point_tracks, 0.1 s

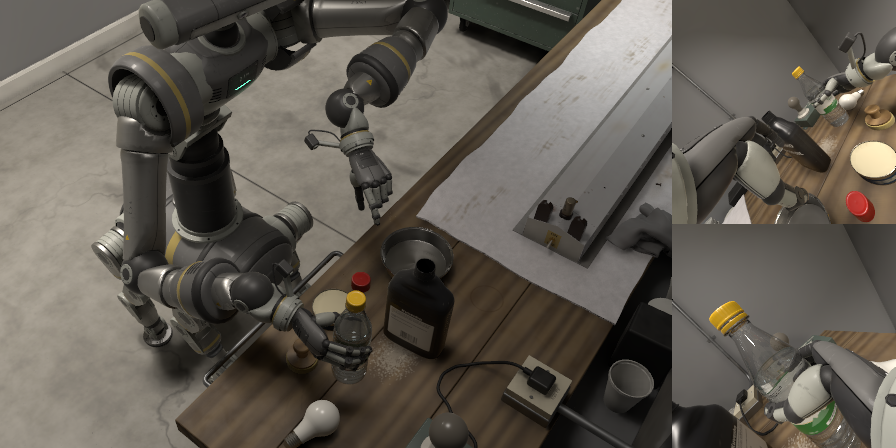R 42 185 1144, 97 2 23, 14 73 -67, 45, tips 12 14 105, 18 73 106, 3 71 105, -10 74 102, -23 82 89. L 61 -22 1274, 13 89 45, -35 -38 85, 40, tips 12 -3 104, 12 -76 105, 5 -36 63, -8 -34 55, -18 -33 50. Camera 1106, 1 -68 -73
0: (289.6, 334.5, 1.117)
1: (357.1, 317.2, 1.166)
2: (363.5, 349.8, 1.122)
3: (0.012, 0.014, 0.105)
4: (0.018, 0.073, 0.106)
5: (0.003, 0.071, 0.105)
6: (-0.010, 0.074, 0.102)
7: (-0.023, 0.082, 0.089)
10: (360.7, 151.5, 1.221)
11: (361.5, 205.6, 1.300)
12: (374.1, 217.3, 1.248)
13: (0.012, -0.003, 0.104)
14: (0.012, -0.076, 0.105)
15: (0.005, -0.036, 0.063)
16: (-0.008, -0.034, 0.055)
17: (-0.018, -0.033, 0.050)

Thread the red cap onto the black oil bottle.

0: (289.4, 334.0, 1.116)
1: (357.6, 320.3, 1.160)
2: (362.6, 345.6, 1.127)
3: (0.017, 0.040, 0.099)
4: (0.018, 0.057, 0.105)
5: (0.004, 0.065, 0.104)
6: (-0.010, 0.070, 0.102)
7: (-0.024, 0.082, 0.089)
10: (360.6, 151.3, 1.221)
11: (361.4, 205.4, 1.300)
12: (374.0, 217.1, 1.249)
13: (0.012, -0.004, 0.104)
17: (-0.018, -0.033, 0.049)
